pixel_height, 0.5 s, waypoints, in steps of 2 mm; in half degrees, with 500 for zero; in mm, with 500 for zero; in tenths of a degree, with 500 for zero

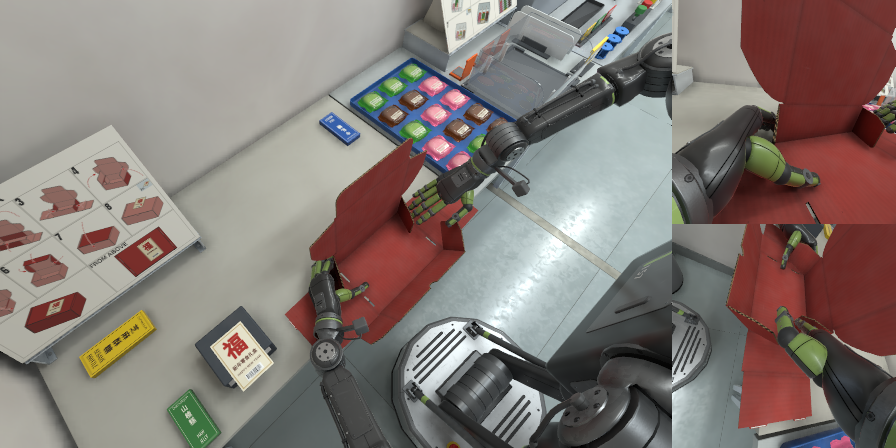R 302 767 471, 15 99 5, -93 16 -32, 42, tips 74 92 59, 29 145 96, 4 153 103, -18 145 97, -40 124 84. L 25 801 310, 48 55 68, 62 34 -71, 90, tips 37 9 122, 20 -103 125, 4 -91 126, -12 -107 122, -28 -105 102. Base. Camera 1597, 0 87 48, 100 0 0

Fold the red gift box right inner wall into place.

R453214432500532504502t500501500i498500500m501503496r499500499l500501499 L345272392501498506484t464496500i501501501m500500500r500501500l500501500 B500500500
